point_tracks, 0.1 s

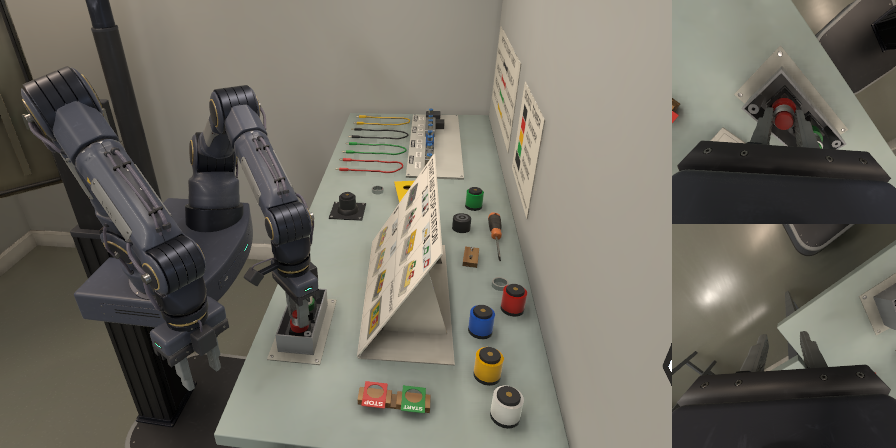R -226 248 855, 4 85 53, 66 -42 63, 43. L -77 189 1049, 4 85 52, -54 -42 73, 29. Base. Camera 769, -4 -85 -52
0: (186.8, 317.2, 0.792)
1: (184.3, 382.6, 0.835)
2: (215.4, 360.0, 0.875)
10: (292.5, 267.6, 0.986)
11: (291.8, 308.3, 1.066)
12: (303.4, 321.3, 1.031)
base: (0.000, 0.000, 0.000)

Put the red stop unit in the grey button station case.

0: (186.7, 317.2, 0.792)
1: (184.3, 382.6, 0.835)
2: (215.3, 360.0, 0.875)
10: (292.5, 267.4, 0.986)
11: (290.1, 306.1, 1.072)
12: (305.3, 323.1, 1.026)
